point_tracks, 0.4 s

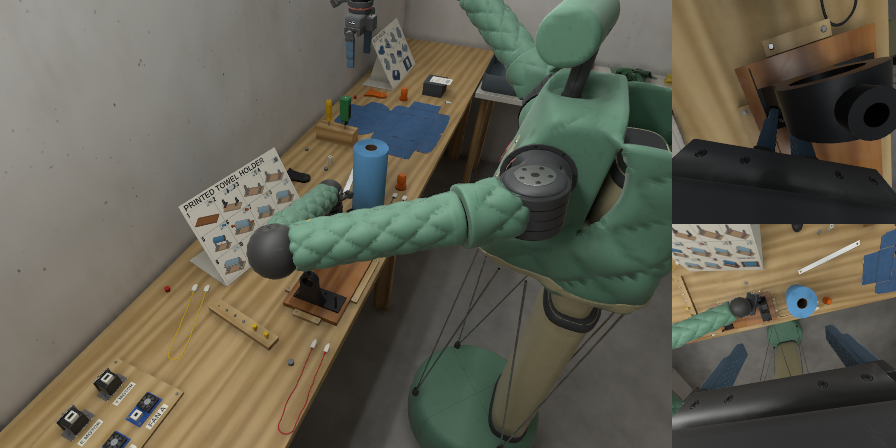R 67 -488 1262, 1 75 67, 43 -61 67, 110. L 9 41 1535, 15 67 73, 57 54 -62, 17. Base. Camera 1098, -1 -75 -67
0: (359.3, 10.6, 1.182)
1: (349.0, 62.9, 1.219)
2: (366.6, 47.4, 1.306)
10: (332.4, 211.1, 1.447)
11: (340.7, 237.5, 1.523)
12: (334.6, 231.6, 1.546)
base: (0.000, 0.000, 0.000)

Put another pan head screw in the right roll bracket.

10: (328.3, 204.4, 1.418)
11: (336.9, 232.1, 1.492)
12: (331.4, 225.9, 1.516)
